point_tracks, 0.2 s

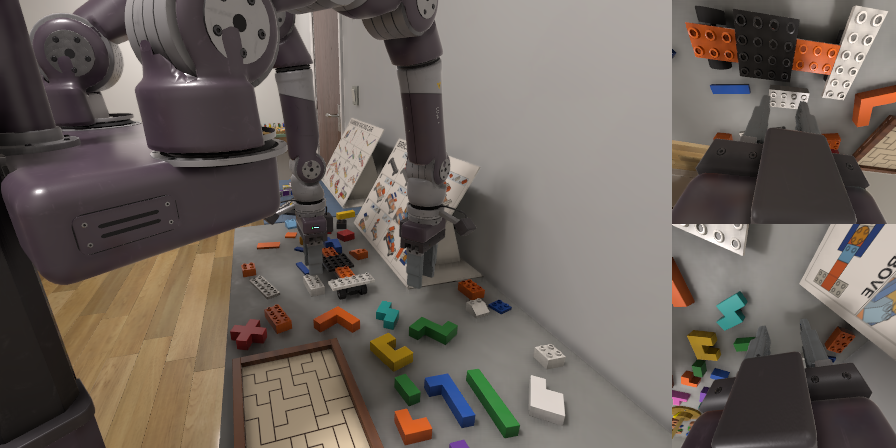R 173 105 760, 3 93 36, 63 -29 72, 45. L -51 90 839, 3 93 37, 27 35 -90, 39. Base. Camera 447, -3 -93 -37
0: (423.5, 219.1, 0.717)
1: (412.3, 280.9, 0.737)
2: (427.3, 268.4, 0.784)
10: (309.3, 213.0, 0.795)
11: (315.3, 269.3, 0.813)
12: (309.6, 257.7, 0.866)
base: (0.000, 0.000, 0.000)

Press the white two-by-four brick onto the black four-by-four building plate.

0: (444.3, 218.8, 0.721)
1: (428.7, 278.7, 0.747)
2: (449.8, 269.2, 0.782)
10: (309.9, 220.1, 0.792)
11: (319.4, 280.4, 0.794)
12: (307.0, 261.0, 0.879)
